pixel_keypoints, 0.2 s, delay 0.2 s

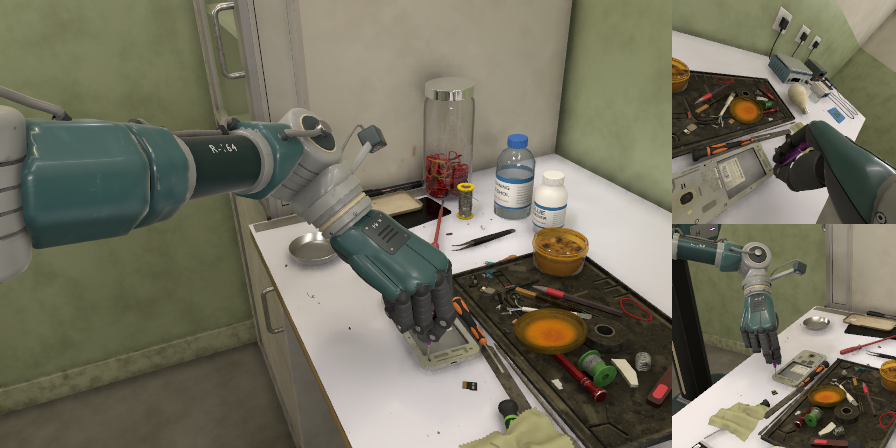R 92 106 599, 22 85 48, 77 15 -62, 0, tips 16 40 124, 25 55 126, 6 52 124, -10 41 62, -21 40 56. Camera 447, -8 -87 -49

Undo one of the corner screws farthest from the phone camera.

R567522497575659500593662507t499503499i498496499m500500500r500500500l500500500
